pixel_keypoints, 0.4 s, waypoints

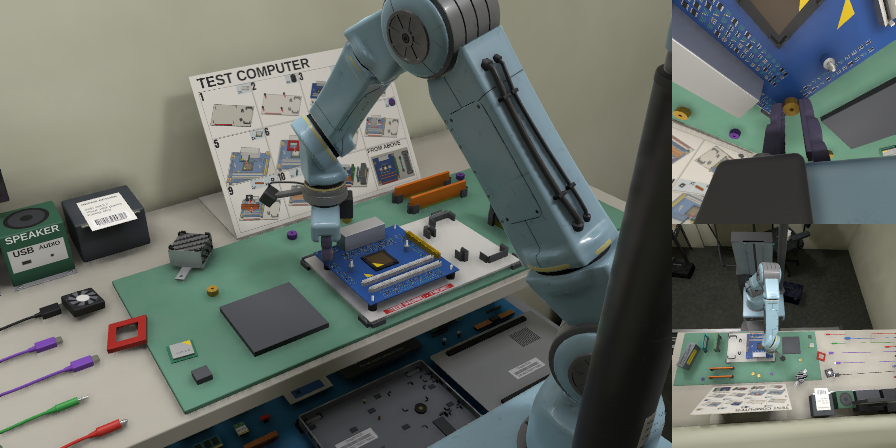R -15 37 1076, 2 87 50, 1 50 -87, 16. Base. Camera 625, -2 -86 -50

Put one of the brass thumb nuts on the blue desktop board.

R490433500493525497490538504 B500500500
